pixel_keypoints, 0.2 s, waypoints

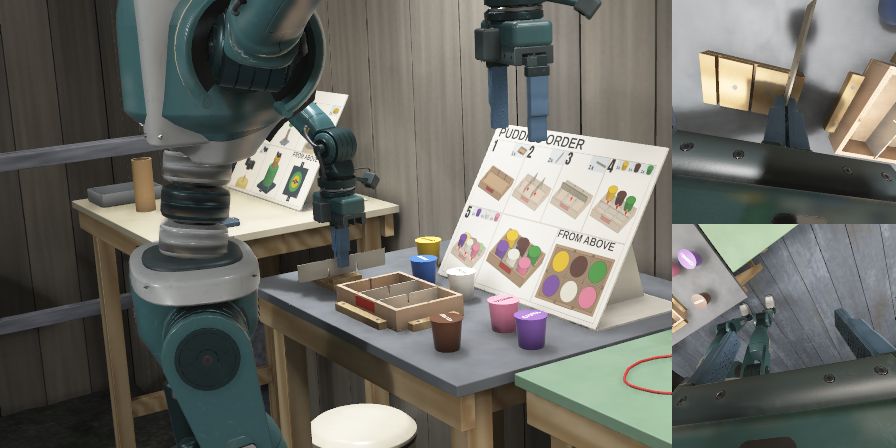R 212 -117 1311, 6 97 22, 21 21 -96, 110. L 10 65 2022, 6 97 22, 50 16 -85, 1. Base. Camera 1367, -6 -97 -22

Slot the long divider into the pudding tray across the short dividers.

R677195500 L501436496507535497503533495 B500500500
